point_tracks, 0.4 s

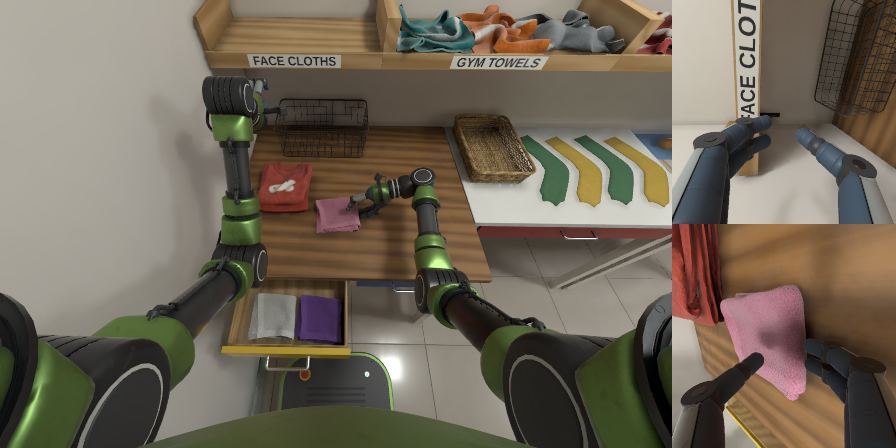R 73 -48 893, -60 41 68, 80 24 56, 44, tips 0 -31 146, 12 30 146, -12 30 147. L -200 -350 700, 2 -70 71, 0 71 70, 26, tips 0 22 146, 12 -21 147, -12 -21 146. Base. Head 0 57. Camera 1540, 0 -54 -84
0: (380.6, 192.4, 0.811)
1: (348.8, 206.9, 0.876)
2: (362.4, 211.8, 0.911)
3: (0.000, -0.031, 0.146)
4: (0.012, 0.030, 0.146)
5: (-0.012, 0.030, 0.147)
10: (250.8, 112.8, 0.614)
11: (263.6, 104.2, 0.716)
12: (260.2, 86.3, 0.683)
13: (0.000, 0.022, 0.146)
14: (0.012, -0.021, 0.147)
15: (-0.012, -0.021, 0.146)
base: (0.000, 0.000, 0.000)
head: (0.000, 0.999)

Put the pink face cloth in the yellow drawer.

0: (379.3, 194.3, 0.819)
1: (347.9, 208.4, 0.884)
2: (361.4, 213.2, 0.919)
10: (250.9, 112.8, 0.614)
11: (263.7, 104.2, 0.716)
12: (260.2, 86.3, 0.683)
15: (-0.012, -0.021, 0.147)
head: (0.000, 0.998)
